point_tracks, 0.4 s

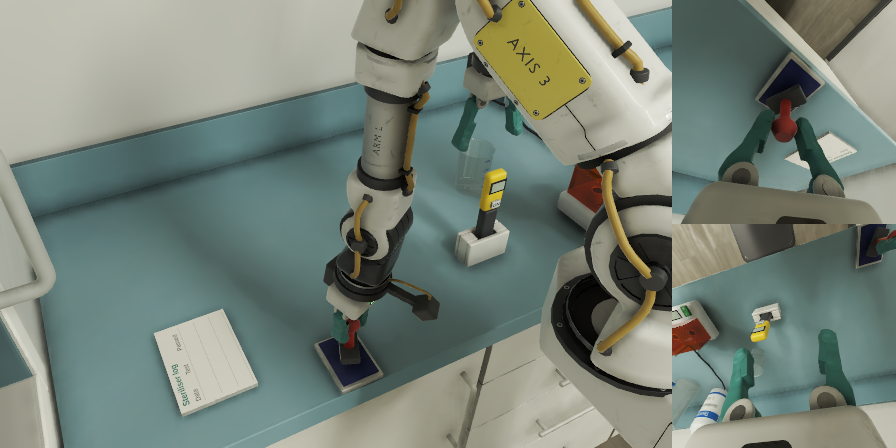R 200 -120 780, 0 76 64, -89 29 -34, 72. L 18 131 781, -13 68 72, -64 49 -59, 21. Camera 686, 0 -76 -65
0: (503.2, 44.5, 0.703)
1: (514.5, 123.5, 0.796)
2: (458.3, 140.4, 0.765)
10: (364.3, 264.9, 0.695)
11: (339.0, 331.6, 0.769)
12: (358.6, 313.2, 0.793)

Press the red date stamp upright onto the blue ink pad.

0: (503.3, 44.5, 0.703)
1: (514.4, 123.5, 0.797)
2: (458.2, 140.3, 0.765)
10: (365.4, 268.4, 0.697)
11: (340.9, 334.0, 0.772)
12: (359.0, 316.9, 0.794)
